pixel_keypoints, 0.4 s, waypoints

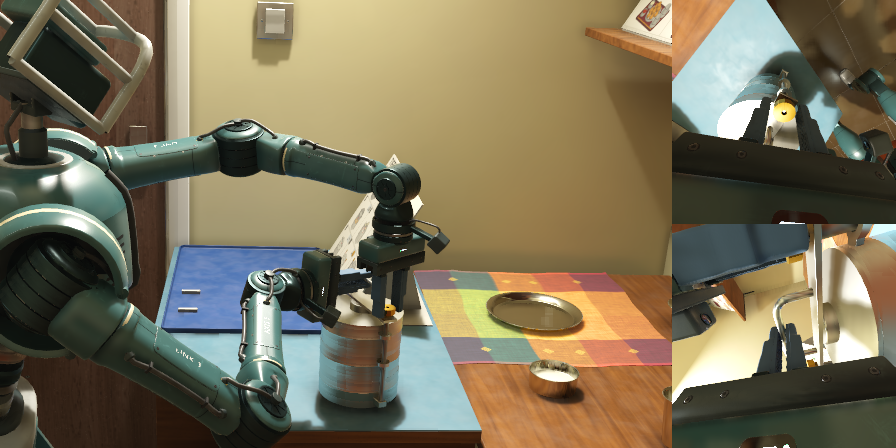R 46 94 1615, 78 -8 63, -12 96 27, 7. L 85 136 1551, -5 95 31, -74 17 -65, 33. Base. Camera 797, 5 -95 -31

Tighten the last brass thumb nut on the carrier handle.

R470593500527572501525588500 L555519500538623507562620492 B500500500
